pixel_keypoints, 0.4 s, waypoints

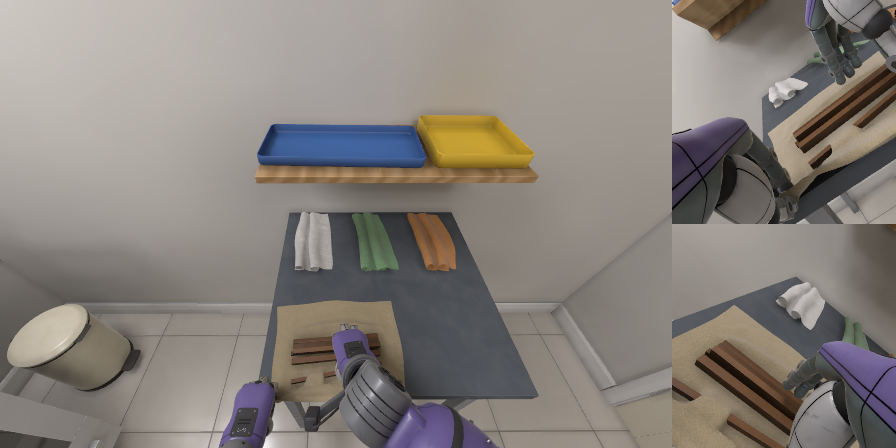R 17 291 531, 0 71 70, -16 -69 70, 88, tips 15 -4 125, 21 99 126, 4 99 125, -12 99 122. L -129 355 512, 0 49 87, 0 87 -49, 0, tips 16 -44 122, 20 -57 125, 4 -55 124, -13 -52 122. Base. Head 0 45. Camera 631, 0 -71 -70

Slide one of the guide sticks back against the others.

R508677504511750512503675496t500504500i500493500m500492500r500492500 Lt501492497i500507498m500501499r500500500 B500500500
